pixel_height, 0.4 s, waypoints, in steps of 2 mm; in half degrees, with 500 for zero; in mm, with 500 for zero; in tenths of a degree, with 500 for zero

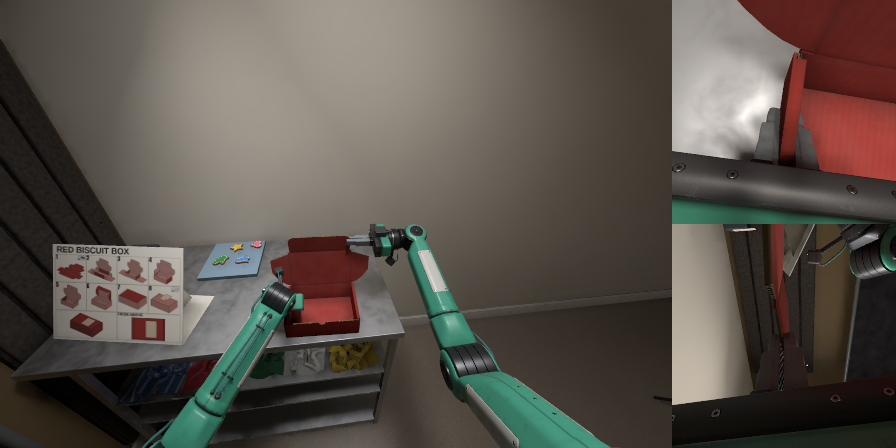R 45 426 591, -100 1 -6, 6 12 -99, 2. L -162 658 524, -4 83 56, 100 1 7, 9. Base. Camera 1544, 0 52 85, 100 0 0

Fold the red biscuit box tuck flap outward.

R349242556535501501498 L289306438502500501495 B500500500
